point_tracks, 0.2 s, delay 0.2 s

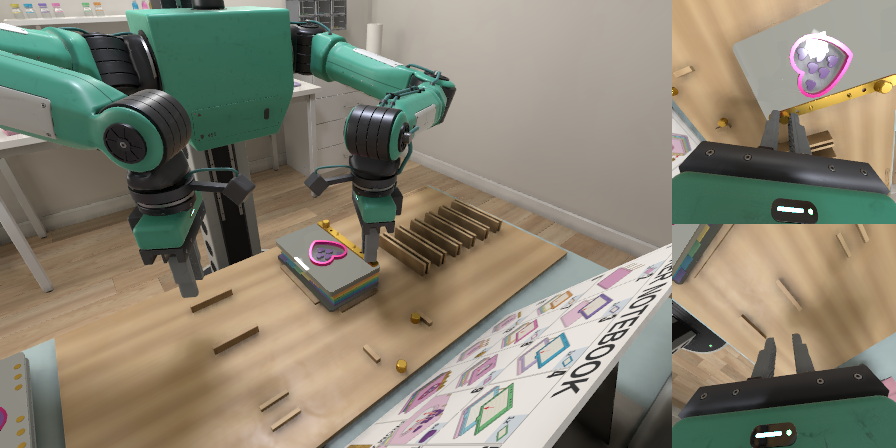R -197 76 487, 1 84 54, 10 54 -84, 24. L 57 46 614, 0 84 55, -12 -54 83, 13. Base. Camera 449, 0 -84 -55
0: (167.9, 202.5, 0.422)
1: (194.5, 268.7, 0.505)
2: (186.9, 290.1, 0.469)
10: (371.9, 187.8, 0.548)
11: (366.3, 244.0, 0.628)
12: (370.1, 255.8, 0.600)
base: (0.000, 0.000, 0.000)

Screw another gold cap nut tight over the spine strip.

0: (167.8, 202.3, 0.422)
1: (194.5, 268.5, 0.505)
2: (186.9, 289.9, 0.469)
10: (371.6, 187.7, 0.549)
11: (371.8, 247.0, 0.621)
12: (364.2, 252.2, 0.609)
